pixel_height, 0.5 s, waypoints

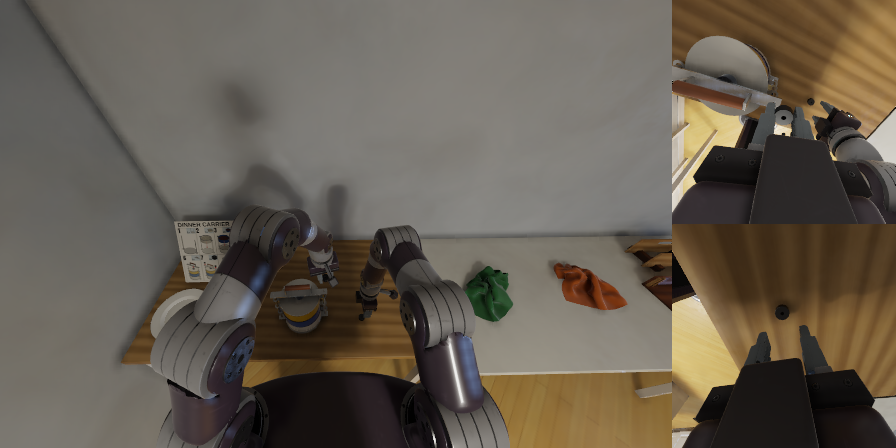R 120 867 409, 0 100 -1, -5 1 100, 44. L -37 690 440, 4 99 11, 97 -7 22, 26. Base. Camera 956, 0 70 72, 100 0 0

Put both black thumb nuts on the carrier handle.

R363310068499490500500 L310277281509412483474 B499500500
